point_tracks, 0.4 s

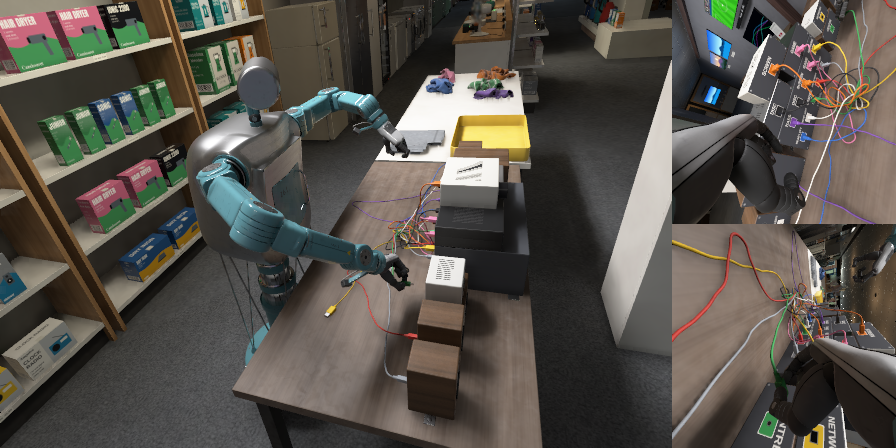R 202 173 1123, 67 71 22, 31 -54 78, 1, tips 18 35 107, 19 57 109, 6 45 63. L 239 -254 1490, 34 68 65, -66 -32 68, 21, tips 17 -22 107, 17 -72 108, 6 -43 74. Base. Camera 830, -12 -84 -52
0: (378.8, 254.4, 1.097)
1: (405.3, 285.9, 1.115)
2: (406.5, 281.1, 1.132)
3: (0.018, 0.035, 0.107)
4: (0.019, 0.057, 0.109)
5: (0.006, 0.045, 0.063)
10: (390.3, 129.6, 1.412)
11: (394.0, 154.9, 1.504)
12: (402.3, 157.1, 1.477)
13: (0.017, -0.022, 0.107)
14: (0.017, -0.072, 0.108)
15: (0.006, -0.043, 0.074)
base: (0.000, 0.000, 0.000)

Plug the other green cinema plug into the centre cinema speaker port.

0: (389.9, 264.2, 1.081)
1: (414.5, 296.3, 1.106)
2: (415.3, 291.5, 1.122)
3: (0.021, 0.061, 0.087)
4: (0.025, 0.030, 0.085)
5: (0.007, 0.045, 0.063)
10: (385.4, 132.2, 1.329)
11: (391.9, 156.7, 1.426)
12: (402.0, 160.4, 1.387)
13: (0.015, -0.014, 0.109)
14: (0.015, -0.080, 0.109)
